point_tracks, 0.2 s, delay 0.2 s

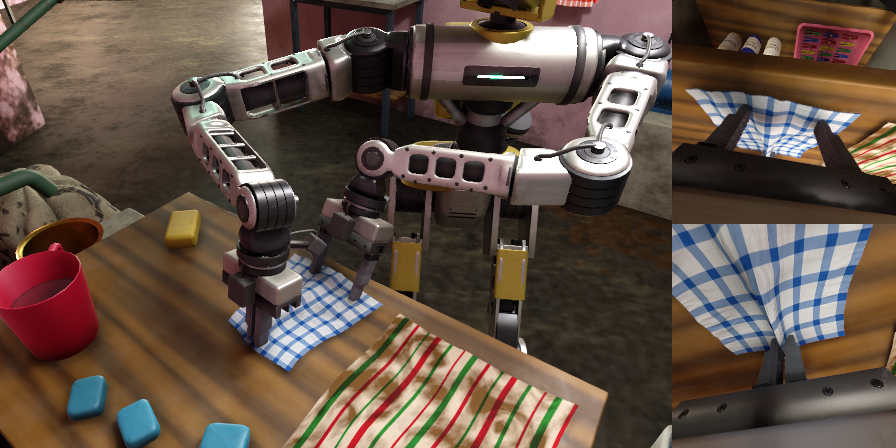R -114 161 678, -13 89 44, 75 38 -54, 5. L -1 91 763, -32 91 25, 72 41 -57, 80. Camera 547, -2 -80 -60
0: (261.4, 263.7, 0.625)
1: (251.0, 329.5, 0.685)
2: (262.4, 338.1, 0.671)
10: (358.8, 210.8, 0.734)
11: (357.1, 293.3, 0.735)
12: (313.4, 264.4, 0.792)

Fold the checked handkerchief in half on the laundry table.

0: (261.0, 267.1, 0.628)
1: (251.7, 333.0, 0.687)
2: (260.8, 339.9, 0.676)
10: (358.3, 200.0, 0.721)
11: (356.6, 284.0, 0.722)
12: (312.2, 255.3, 0.779)
